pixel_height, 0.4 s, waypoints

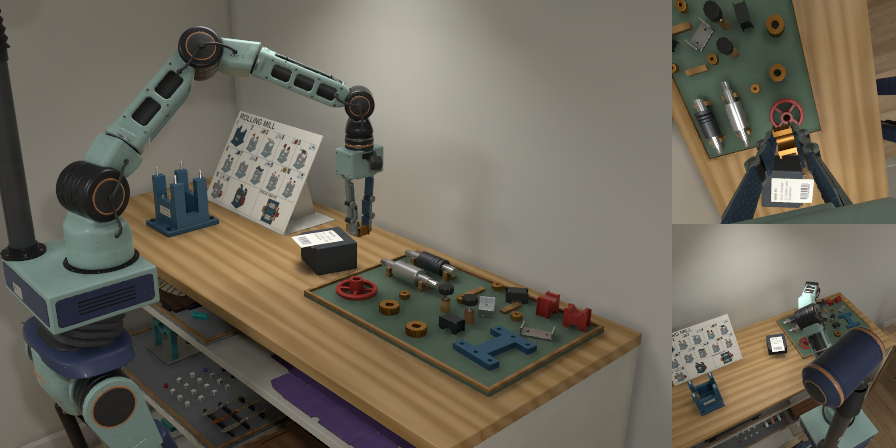R 49 650 1681, 1 100 -1, -77 0 -64, 29. Base. Camera 830, 0 36 93, 100 1 0

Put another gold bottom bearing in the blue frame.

R314204193500460501489 B500500500
